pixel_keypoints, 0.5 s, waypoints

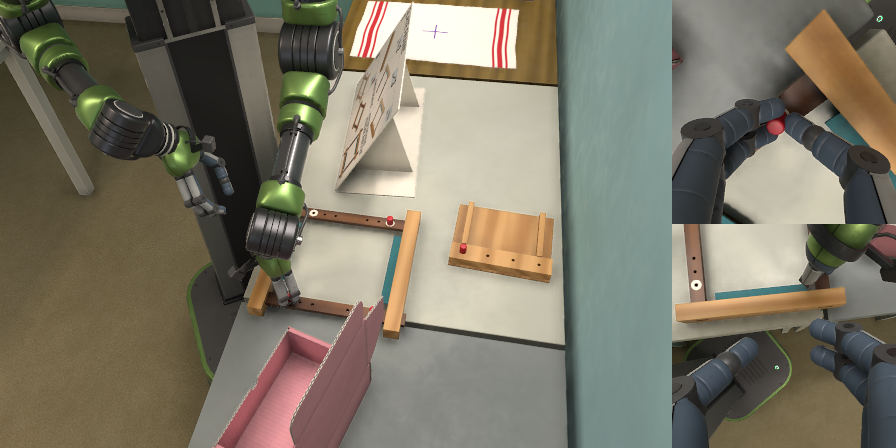R -216 -48 1137, 51 69 51, -26 69 -67, 40, tips 0 -29 145, 12 28 147, -12 28 146. L -99 136 1175, 15 72 68, -45 -57 69, 0, tips 0 8 144, 12 -8 146, -12 -11 147. Base. Camera 1008, -6 -65 -76

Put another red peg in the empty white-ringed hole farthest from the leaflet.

R344389500392444501378479498t500500500m500500500 L435543503444593511453617495t500518503i500488501m500491500 B500500500
